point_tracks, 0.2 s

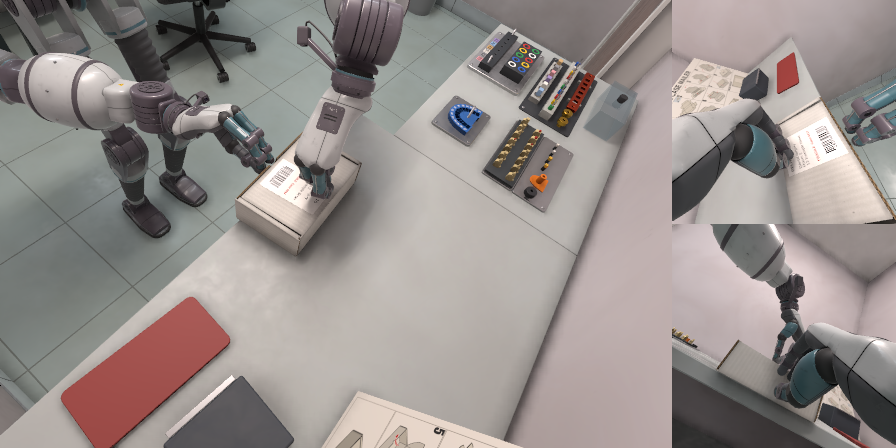R -149 -122 758, 68 70 22, 51 -23 -83, 16, tips 21 40 154, 29 76 154, 6 76 154. L -26 -76 686, -1 48 88, 40 -80 45, 0, tips 17 -52 152, 31 -59 153, 6 -63 153. Base. Camera 1498, 18 -50 -85
0: (212.3, 112.7, 0.731)
1: (255.2, 163.4, 0.773)
2: (261.6, 156.7, 0.743)
3: (0.021, 0.040, 0.154)
4: (0.029, 0.076, 0.154)
5: (0.006, 0.076, 0.154)
10: (318.8, 132.7, 0.581)
11: (322.7, 175.2, 0.690)
12: (318.1, 183.8, 0.681)
13: (0.017, -0.052, 0.152)
14: (0.031, -0.059, 0.153)
15: (0.006, -0.063, 0.153)
base: (0.000, 0.000, 0.000)

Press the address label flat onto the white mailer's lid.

0: (216.5, 114.8, 0.732)
1: (258.6, 165.9, 0.773)
2: (265.2, 159.3, 0.743)
3: (0.022, 0.040, 0.154)
10: (323.8, 136.9, 0.581)
11: (327.1, 178.9, 0.690)
12: (322.3, 187.5, 0.681)
13: (0.022, -0.063, 0.147)
14: (0.030, -0.056, 0.151)
15: (0.006, -0.060, 0.152)
